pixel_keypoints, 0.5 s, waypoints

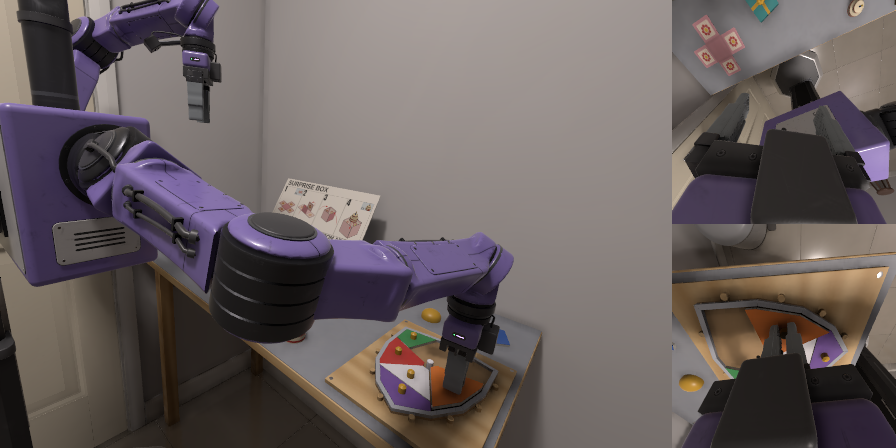R 198 260 516, -8 97 24, -57 16 -81, 12. L -309 -245 703, -8 97 24, 26 26 -93, 94. Base. Camera 399, 8 -97 -24

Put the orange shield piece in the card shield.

R629642498617732489614742507 L363252500 B500500500
